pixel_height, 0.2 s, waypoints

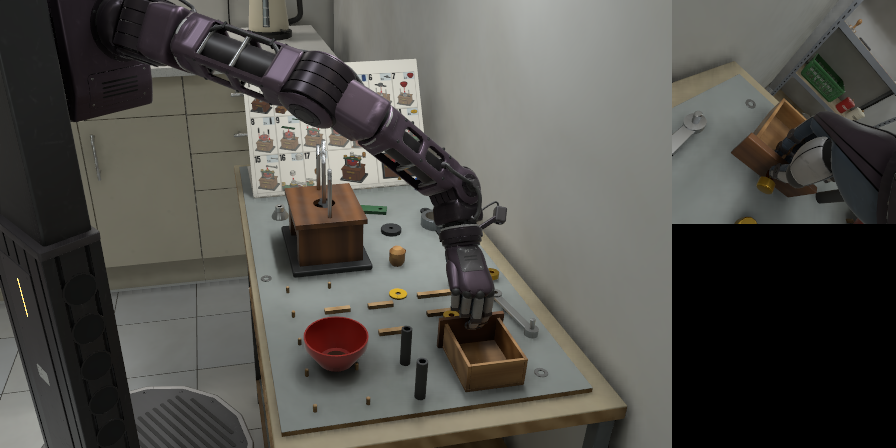R 211 600 831, 0 100 0, 18 1 -98, 2, tips 12 31 105, 19 46 105, 3 46 105, -9 34 54, -18 33 49. Base. Camera 656, 0 46 89, 100 0 0

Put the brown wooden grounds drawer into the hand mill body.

R472319055500500500498t506536479i497483491m501482489r500500499l501500499 B500500500
